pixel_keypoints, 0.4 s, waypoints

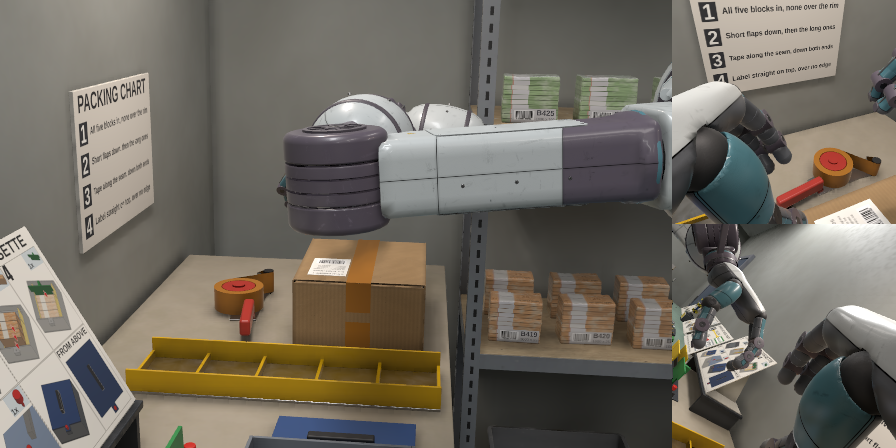R -34 -106 1728, -47 79 -39, -21 -53 -82, 60, tips 21 18 153, 30 98 154, 6 98 155. L -29 -40 1560, -2 67 74, 96 21 -17, 50, tips 21 -23 153, 30 -93 155, 6 -93 155. Base. Camera 660, 1 -97 -25

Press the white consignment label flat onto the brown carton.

R510356501487440503477403500t500500500i500500500m500500500 L484395502503473501463461502t500500500m500500500 B500500500
